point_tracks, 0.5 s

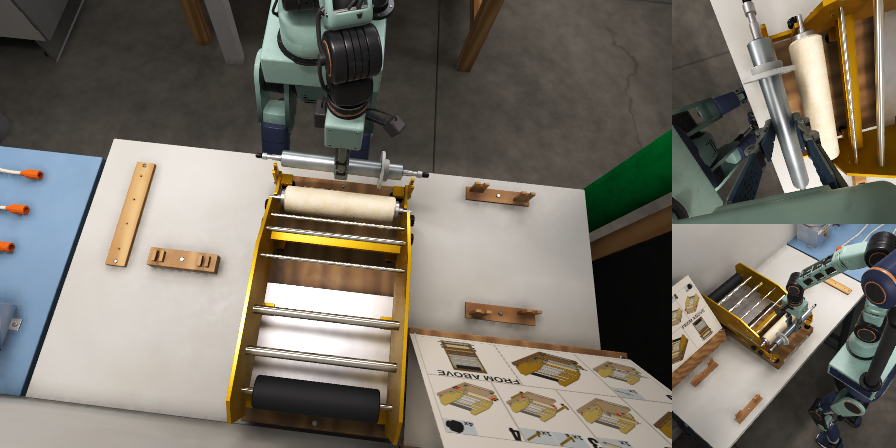R 13 -121 780, -3 37 93, -12 92 -37, 31. Base. Camera 871, 1 -33 -94
0: (344.5, 125.6, 0.668)
1: (343.0, 150.6, 0.789)
2: (339.9, 173.1, 0.770)
base: (0.000, 0.000, 0.000)

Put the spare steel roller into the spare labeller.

0: (344.4, 128.6, 0.681)
1: (342.8, 154.8, 0.800)
2: (340.3, 172.8, 0.785)
